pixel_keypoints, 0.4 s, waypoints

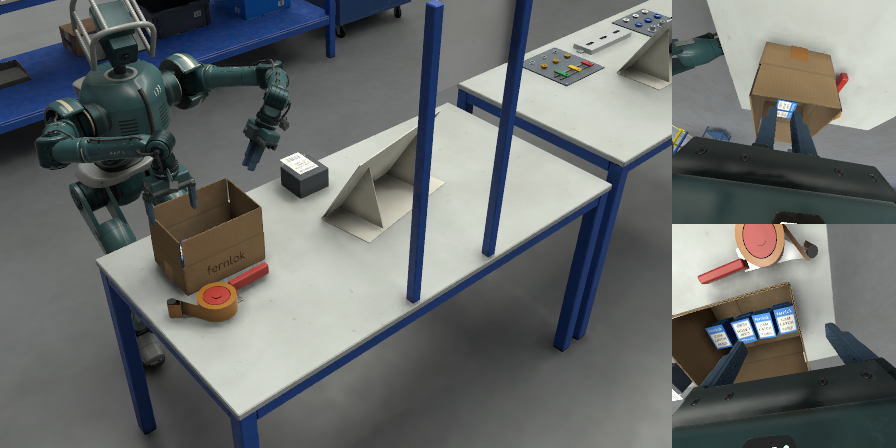R -434 -33 2068, 2 80 61, -80 37 -46, 110. L -249 -172 2232, -40 87 29, 59 48 -64, 20. Base. Camera 1468, -1 -80 -60

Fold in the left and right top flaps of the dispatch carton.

R336439509 L429376509 B500500500
